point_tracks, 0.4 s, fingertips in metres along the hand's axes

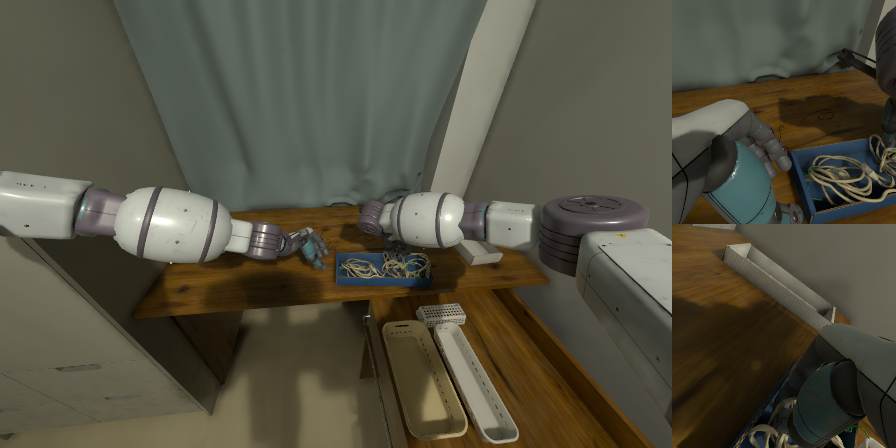R 233 126 862, 5 81 59, 97 -18 16, 0, tips 23 49 152, 24 71 153, 9 55 80. L -45 114 742, 53 68 50, 2 58 -81, 41, tips 21 -27 153, 30 -88 154, 6 -89 154. Base. Head 0 36. Camera 751, 0 -81 -58
0: (399.2, 231.4, 0.791)
1: (393.1, 256.3, 0.860)
2: (397.9, 255.3, 0.864)
3 thumb: (0.023, 0.049, 0.152)
4 index: (0.024, 0.071, 0.153)
5 middle: (0.009, 0.055, 0.080)
10: (299.3, 233.7, 0.681)
11: (321.2, 264.2, 0.717)
12: (321.7, 251.2, 0.766)
13 thumb: (0.021, -0.027, 0.153)
14 index: (0.030, -0.088, 0.154)
15 middle: (0.006, -0.089, 0.154)
base: (0.000, 0.000, 0.000)
head: (0.002, 0.621)

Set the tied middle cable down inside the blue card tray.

0: (400.3, 228.2, 0.781)
1: (393.1, 254.0, 0.850)
2: (399.9, 252.5, 0.854)
3 thumb: (0.021, 0.037, 0.153)
4 index: (0.023, 0.075, 0.155)
5 middle: (0.009, 0.054, 0.091)
10: (299.3, 233.7, 0.681)
11: (321.2, 264.3, 0.717)
12: (321.7, 251.3, 0.766)
14 index: (0.030, -0.089, 0.154)
